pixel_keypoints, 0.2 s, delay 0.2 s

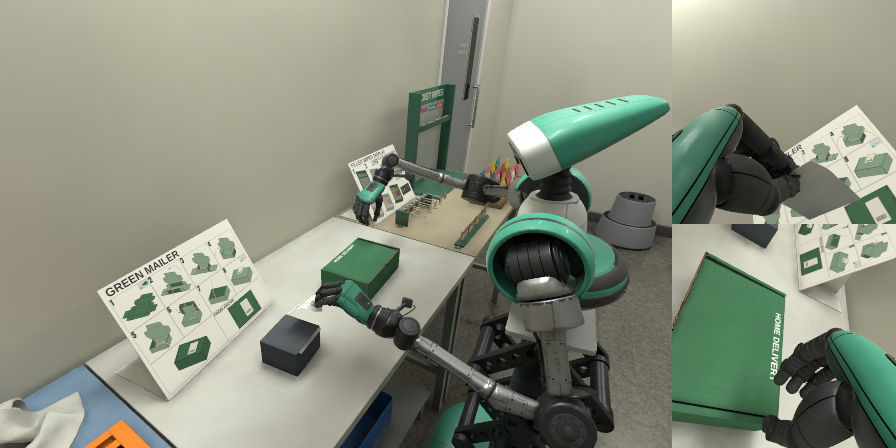R 126 -14 1386, 0 90 44, -75 29 -59, 30, tips 15 25 124, 21 69 125, 4 69 125, -12 70 122, -28 72 109. L -31 180 954, -81 18 56, 36 90 23, 0, tips 15 -39 125, 21 -49 125, 3 -51 126, -12 -47 121, -28 -49 110. Base. Camera 758, -1 -90 -43

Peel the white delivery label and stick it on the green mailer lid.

R532449490534494488527499492t500500500i500500500m500500500r500500500l500501500 L543566600506576594504566594t502482493i499506497m501505497r500500500l500500500 B500500500
